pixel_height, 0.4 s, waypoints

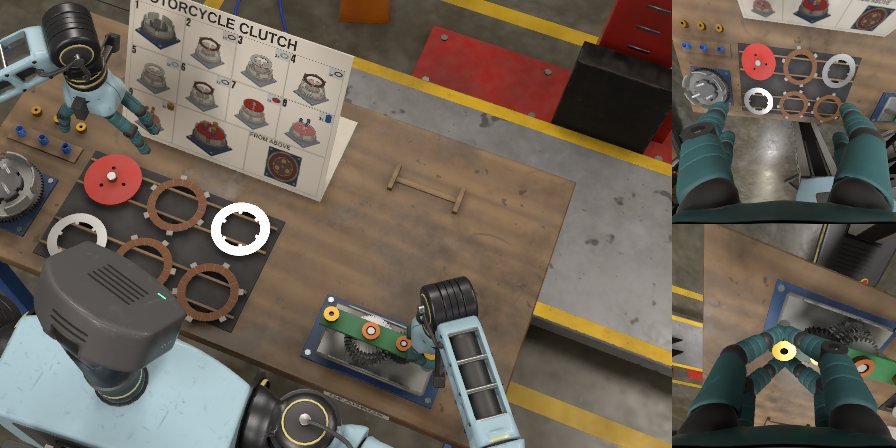R 172 1372 446, 0 100 0, -100 0 6, 0, tips 19 -6 131, 19 6 131, -19 6 131, -19 -5 131. L -339 1159 738, 0 100 0, 96 0 -29, 112, tips 19 66 131, 19 -66 131, -19 -66 131, -19 66 131. Base. Camera 1466, 1 90 44, 100 -1 0

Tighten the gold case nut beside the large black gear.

R431351094500614500500t500509496i500486493m500487493r500512494 L107126307 B500500500
